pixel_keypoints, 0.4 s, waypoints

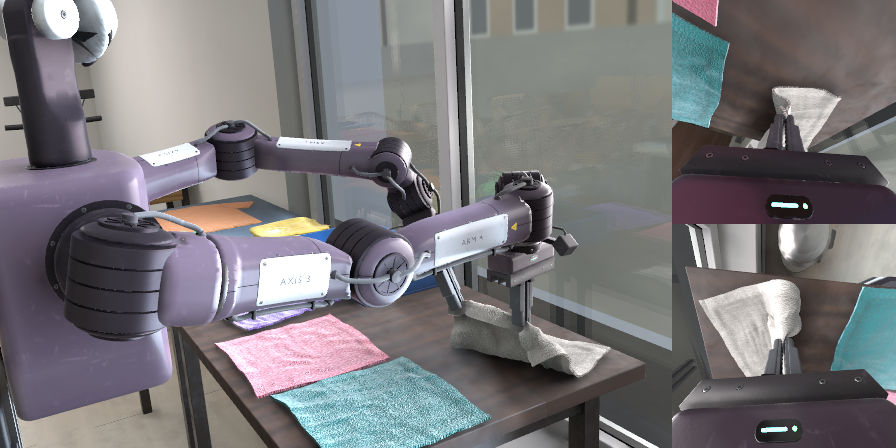R 302 152 1100, 8 96 28, -79 23 -57, 4. L 216 141 1216, 40 92 -1, 59 -25 77, 4. Base. Camera 544, -8 -97 -25

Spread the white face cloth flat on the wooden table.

R673533518674633517667637521 L590517525616606520610610525 B500500500
